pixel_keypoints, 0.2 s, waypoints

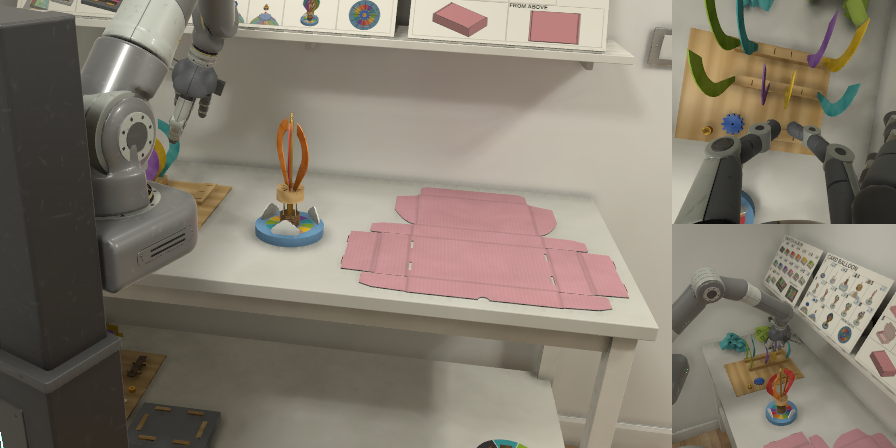R -360 -211 1624, -39 80 45, 4 -47 88, 7, tips 0 -17 176, 30 124 156, 0 14 178, -30 125 156. Base. Camera 666, 5 -91 -41

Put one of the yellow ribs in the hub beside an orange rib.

R351295501333368502339359505t500500500i500500500m500500500r500500500 B500500500
